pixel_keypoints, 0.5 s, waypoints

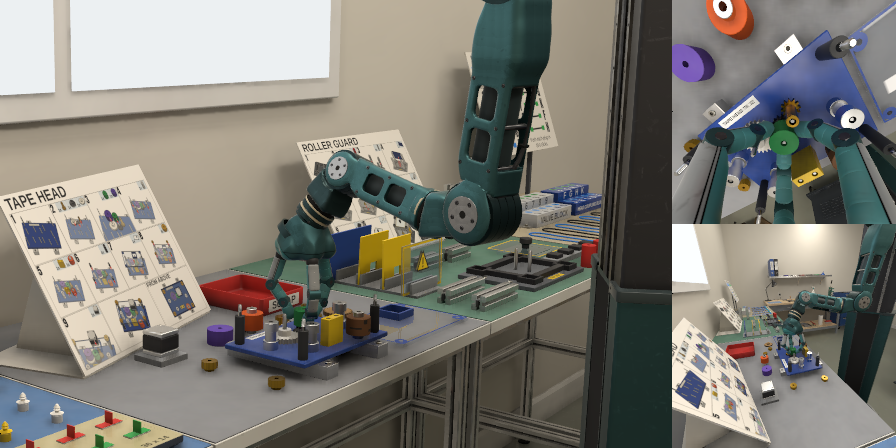R -52 143 1823, -3 98 18, 98 7 -21, 29, tips 0 -22 152, 19 11 152, -20 12 152. Base. Camera 1401, 3 -98 -19

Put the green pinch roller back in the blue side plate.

R469524500452628500483633500t500498500i501501500m499501500 B500500500
